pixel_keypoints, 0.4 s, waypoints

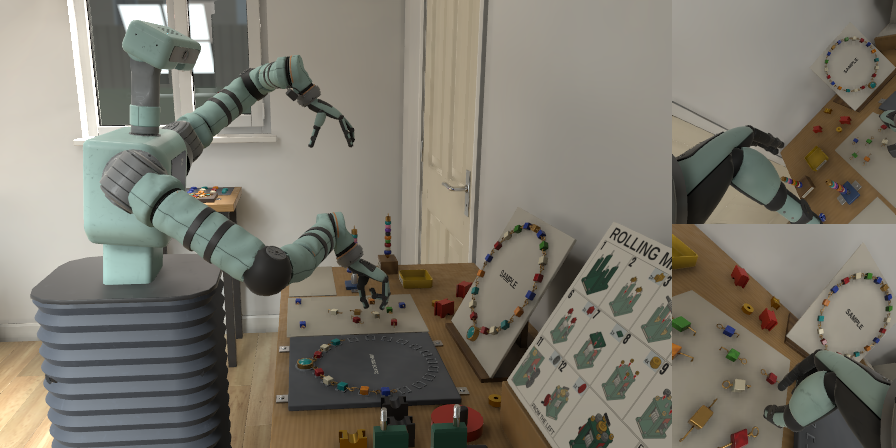R 88 185 1385, 1 97 24, 97 5 -25, 13, tips 13 21 104, 13 58 105, 5 37 62. L -12 -203 1521, 1 97 24, -100 3 -8, 81, tips 13 10 103, 18 -89 104, 3 -90 105. Base. Camera 567, -1 -97 -24

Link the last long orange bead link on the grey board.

R535529573529600568540598576t500500500i500500500m500500500 L494306500474379500514378500 B501500500
